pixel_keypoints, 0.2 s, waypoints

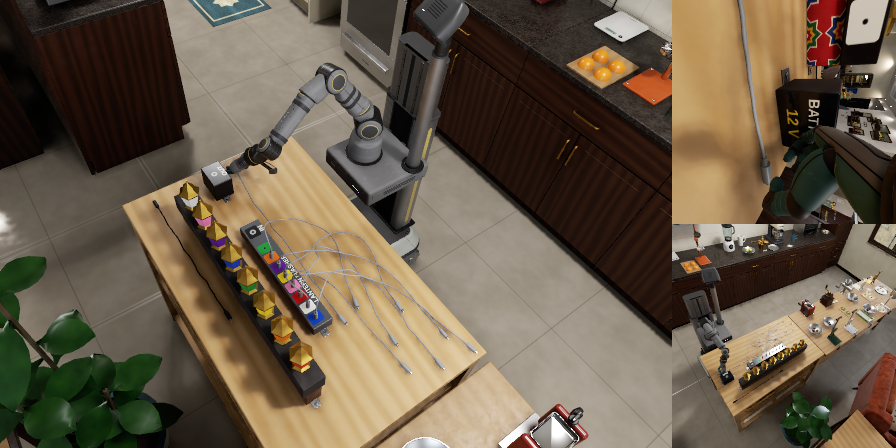R -365 -204 1904, -32 -6 95, -86 44 -26, 14, tips 14 21 90, 14 58 92, 5 36 63. Base. Camera 1444, 5 -60 -80

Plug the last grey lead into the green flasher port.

R404417511404414511394422510t500500500i500501500m500500500
